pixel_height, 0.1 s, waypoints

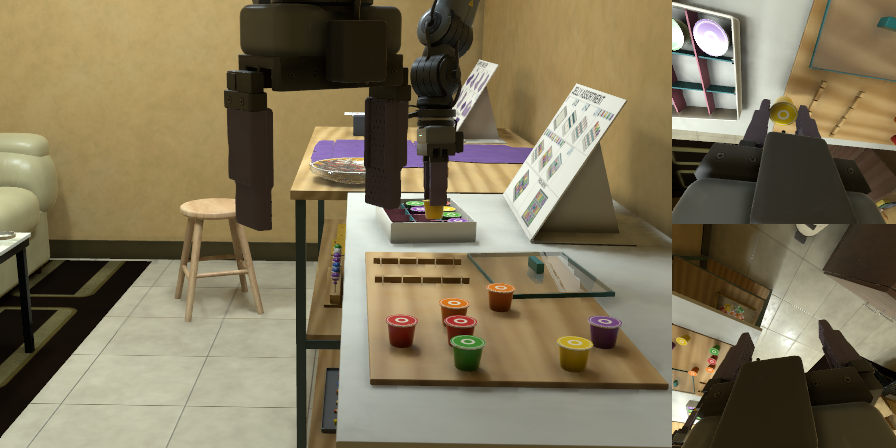R -9 111 520, 0 100 0, -80 0 -60, 94. L 173 289 1360, 1 99 -14, 8 -15 -99, 39. Base. Camera 389, 0 24 97, 100 -1 0

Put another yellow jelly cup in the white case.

R321197279 L433189096500500500499 B500500500
